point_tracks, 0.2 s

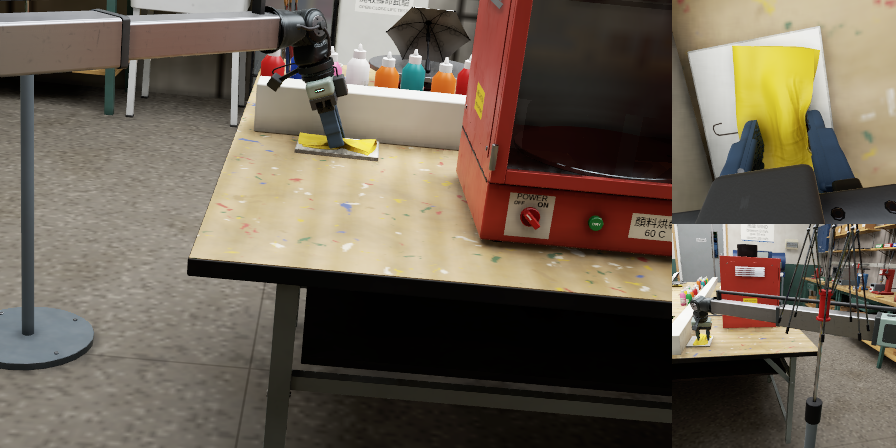R 0 -167 2021, 26 90 33, -4 36 -93, 40. Camera 1285, 9 -94 -33
0: (318.2, 77.1, 1.980)
1: (335.6, 132.0, 2.049)
2: (334.3, 140.7, 1.992)

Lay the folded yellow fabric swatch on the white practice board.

0: (319.0, 63.3, 1.970)
1: (335.5, 118.7, 2.041)
2: (334.1, 127.9, 1.981)
